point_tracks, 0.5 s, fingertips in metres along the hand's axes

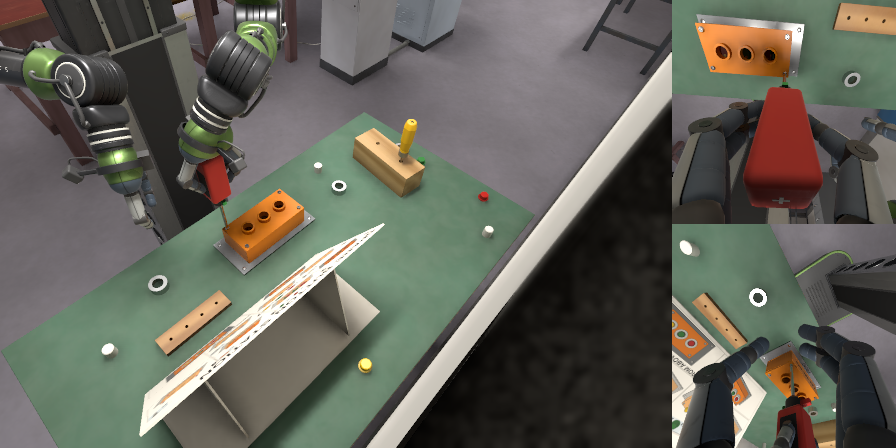R -351 -23 721, -6 61 79, -37 -75 55, 32, tips 0 -25 146, 12 24 147, -12 24 146. L -230 -82 730, -18 49 85, -69 55 -46, 35, tips 0 26 144, 12 -27 146, -12 -26 146. Base. Camera 1604, 6 -61 -79
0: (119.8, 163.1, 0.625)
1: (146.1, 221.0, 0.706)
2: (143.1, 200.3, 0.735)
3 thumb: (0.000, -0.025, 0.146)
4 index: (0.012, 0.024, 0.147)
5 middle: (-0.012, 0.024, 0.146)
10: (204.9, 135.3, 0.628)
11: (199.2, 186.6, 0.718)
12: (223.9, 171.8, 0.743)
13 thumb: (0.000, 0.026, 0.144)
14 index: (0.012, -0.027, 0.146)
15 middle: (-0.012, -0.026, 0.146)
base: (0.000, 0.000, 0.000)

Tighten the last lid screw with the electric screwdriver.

0: (119.8, 163.3, 0.625)
1: (146.1, 221.2, 0.706)
2: (143.2, 200.5, 0.735)
10: (205.7, 137.6, 0.633)
11: (203.2, 186.2, 0.726)
12: (221.2, 175.4, 0.745)
13 thumb: (0.000, -0.008, 0.129)
14 index: (0.012, 0.004, 0.134)
15 middle: (-0.012, 0.003, 0.134)
